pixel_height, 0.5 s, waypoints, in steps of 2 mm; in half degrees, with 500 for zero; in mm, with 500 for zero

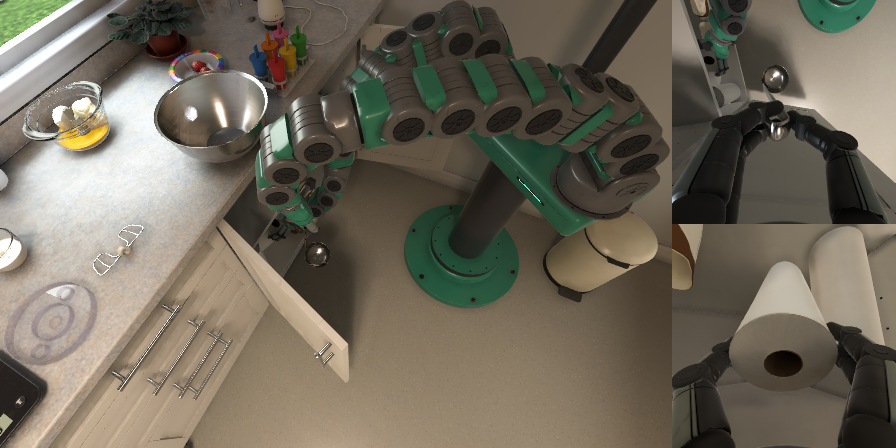R -296 1186 677, -80 60 -2, 3 0 -100, 90, tips 0 -55 146, 12 51 147, -12 52 147. L -106 753 423, 13 99 10, 79 -4 -61, 0, tips 0 9 144, 12 -8 145, -12 -8 146. Camera 1395, -3 87 50, 100 4 0

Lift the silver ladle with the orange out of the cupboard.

R275225105501501495485t500512500i500491500m500491500 L304227322500500500499t500491496i500507497m500505498
